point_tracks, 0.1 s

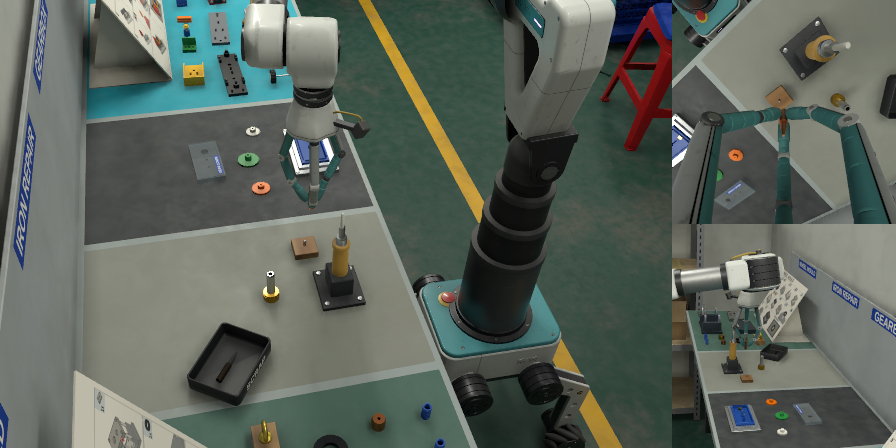R -42 -45 1235, -4 72 69, -81 39 -44, 7, tips 0 -10 199, 8 4 200, -9 5 200. Camera 973, 3 -72 -69
0: (311.3, 140.2, 1.151)
1: (316.8, 193.5, 1.241)
2: (303.9, 199.3, 1.229)
3: (0.000, -0.010, 0.199)
4: (0.008, 0.004, 0.200)
5: (-0.009, 0.005, 0.200)

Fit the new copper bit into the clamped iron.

0: (323.3, 125.4, 1.098)
1: (326.7, 182.9, 1.186)
2: (316.6, 187.3, 1.177)
3: (0.000, -0.006, 0.198)
4: (0.001, 0.001, 0.197)
5: (-0.003, 0.002, 0.197)
